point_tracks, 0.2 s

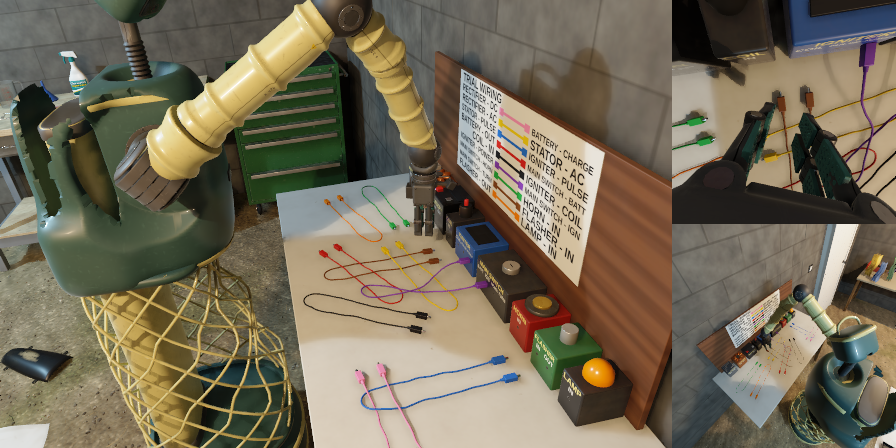R 252 5 1419, 9 85 51, -25 52 -82, 34. Base. Camera 850, -9 -86 -51
0: (423.4, 187.2, 1.357)
1: (424.4, 219.8, 1.441)
2: (422.4, 229.7, 1.397)
base: (0.000, 0.000, 0.000)

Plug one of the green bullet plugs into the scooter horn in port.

0: (416.2, 178.9, 1.407)
1: (420.4, 211.2, 1.487)
2: (412.6, 219.7, 1.450)
